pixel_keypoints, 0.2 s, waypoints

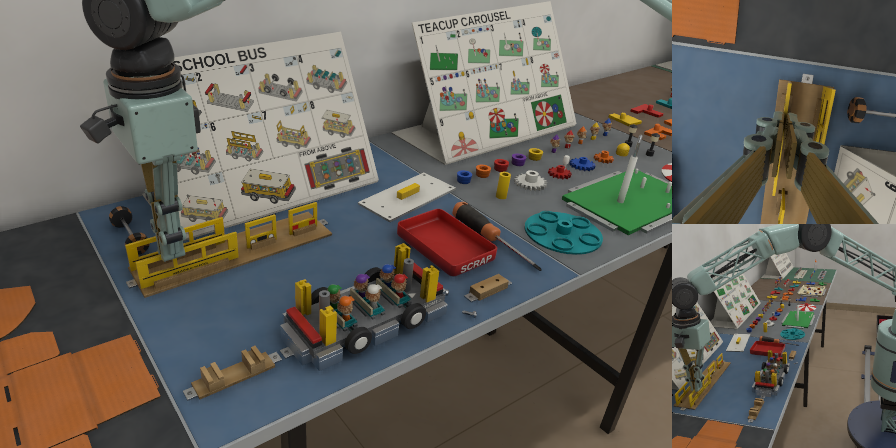R -246 28 890, -2 84 54, -53 -46 71, 3. Base. Camera 579, 2 -84 -54

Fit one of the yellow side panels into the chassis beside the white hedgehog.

R322401488335515491331506487 B500500500
